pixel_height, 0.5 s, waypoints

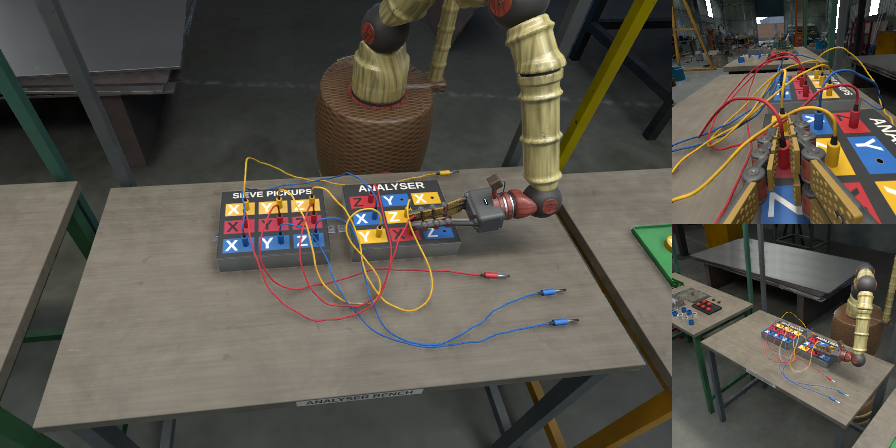R 207 720 651, -98 18 -10, -11 0 99, 9. Base. Camera 809, 2 75 66, 100 -3 0

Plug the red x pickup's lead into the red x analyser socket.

R417221088500499500513 B500500500
